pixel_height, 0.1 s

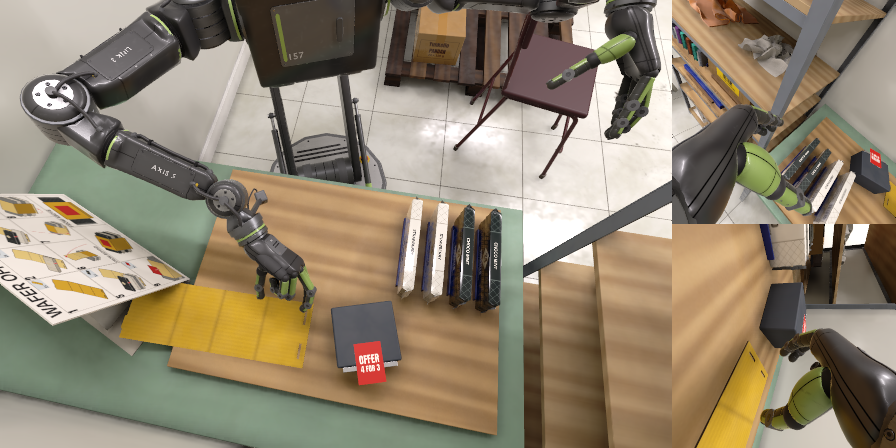R -122 703 128, -11 70 -71, 97 -7 -22, 75, tips 15 2 124, 24 92 126, 6 92 125, -10 40 66, -21 40 59. L 373 451 374, -60 62 -50, -73 -17 66, 96, tips 15 12 123, 21 -106 124, 4 -106 125, -13 -107 122, -28 -104 102. Base. Camera 797, -2 93 37, 100 2 0

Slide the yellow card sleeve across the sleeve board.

R285299067500499499501i500500500m500500500r500500501l499500500 L585106345500500500500
